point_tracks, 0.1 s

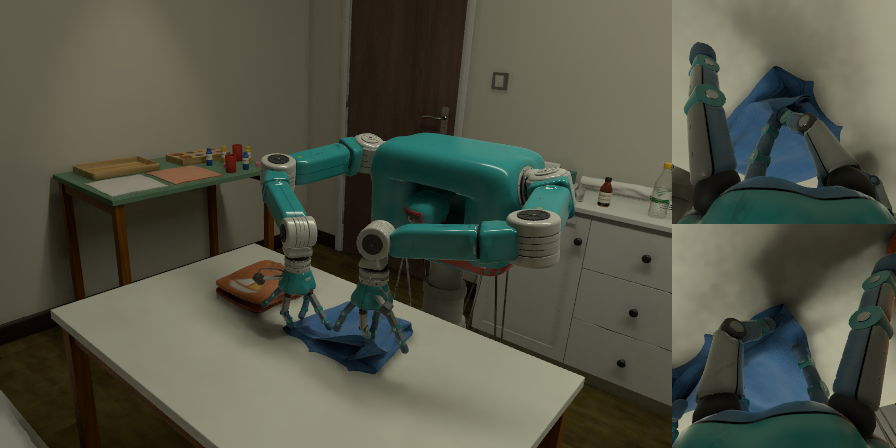R -93 219 1254, -5 95 32, 51 -25 82, 29, tips 0 -21 123, 93 0 111, 0 21 123, -91 0 113. L 67 236 1115, -6 96 27, -52 20 -83, 0, tips 0 -1 123, 82 0 119, 0 -9 127, -76 0 122. Base. Camera 655, 3 -94 -33
0: (296.4, 269.8, 1.215)
1: (288.9, 321.3, 1.234)
2: (301.0, 312.9, 1.274)
3: (0.000, -0.021, 0.123)
4: (0.093, 0.000, 0.111)
5: (0.000, 0.021, 0.123)
6: (-0.091, 0.000, 0.113)
10: (372.2, 283.0, 1.082)
11: (365.2, 338.7, 1.106)
12: (369.7, 335.1, 1.123)
13: (0.000, -0.001, 0.123)
14: (0.082, 0.000, 0.119)
15: (0.000, -0.009, 0.127)
16: (-0.076, 0.000, 0.122)
base: (0.000, 0.000, 0.000)

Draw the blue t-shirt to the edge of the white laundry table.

0: (295.3, 273.6, 1.216)
1: (288.8, 324.5, 1.238)
2: (300.5, 315.9, 1.277)
4: (0.097, 0.000, 0.108)
5: (0.000, 0.020, 0.123)
6: (-0.094, 0.000, 0.110)
13: (0.000, -0.014, 0.113)
14: (0.082, 0.000, 0.120)
15: (0.000, 0.018, 0.108)
